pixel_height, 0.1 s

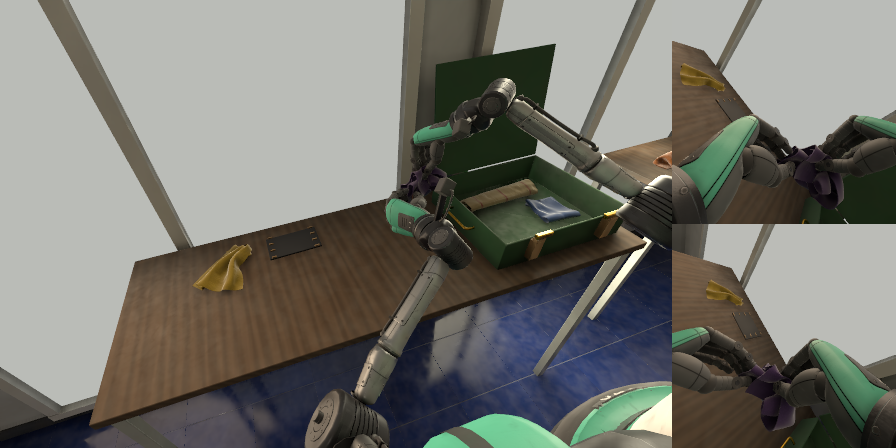R 170 394 650, -8 100 6, -78 -10 62, 0, tips 17 39 125, 18 54 126, 2 48 126, -12 47 122, -28 49 110. L 138 426 606, 36 22 91, 93 -7 -36, 11, tips 15 -34 124, 21 -59 126, 4 -60 125, -12 -60 122, -27 -62 109. Base. Camera 700, -5 63 77, 100 8 0

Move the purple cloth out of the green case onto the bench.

R421172306t501529486i502480492m503490495r500500500l500500500 L409194274500500500491t500496500i500506500m500505500r500506500l500505500 B500500500
